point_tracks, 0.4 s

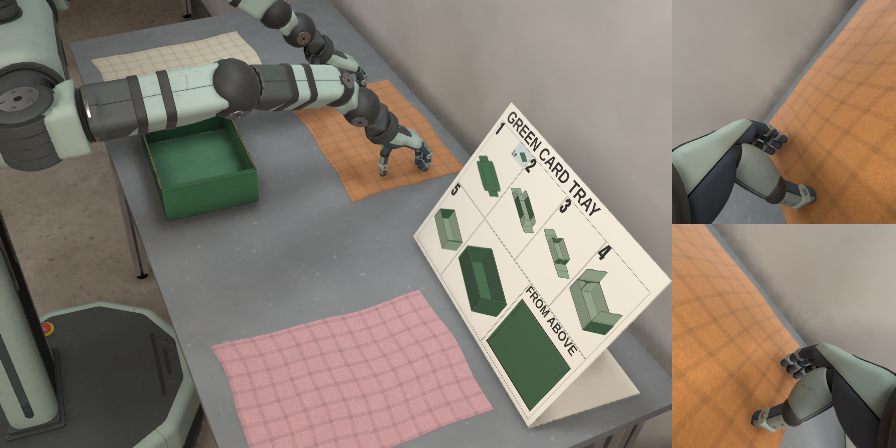R 130 -115 1552, 0 73 69, 92 -27 28, 66, tips 13 0 105, 18 79 106, 3 79 105, -11 79 102. L 20 -288 1729, 1 73 69, -92 28 -28, 66, tips 13 0 104, 18 -78 105, 4 -79 105, -10 -79 102. Base. Camera 982, 2 -73 -68
0: (403.8, 115.6, 1.469)
1: (380.8, 170.5, 1.539)
2: (419.6, 159.8, 1.564)
3: (0.013, 0.000, 0.105)
4: (0.018, 0.079, 0.106)
5: (0.003, 0.079, 0.105)
6: (-0.011, 0.079, 0.102)
10: (343.9, 45.8, 1.646)
11: (326.4, 98.0, 1.717)
12: (361.8, 89.0, 1.741)
13: (0.013, 0.000, 0.104)
14: (0.018, -0.078, 0.105)
15: (0.004, -0.079, 0.105)
16: (-0.010, -0.079, 0.102)
base: (0.000, 0.000, 0.000)

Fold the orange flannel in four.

0: (403.6, 118.3, 1.474)
1: (380.7, 173.0, 1.544)
2: (419.2, 162.2, 1.568)
6: (-0.011, 0.078, 0.102)
10: (343.7, 48.7, 1.651)
11: (326.3, 100.7, 1.721)
12: (361.5, 91.7, 1.745)
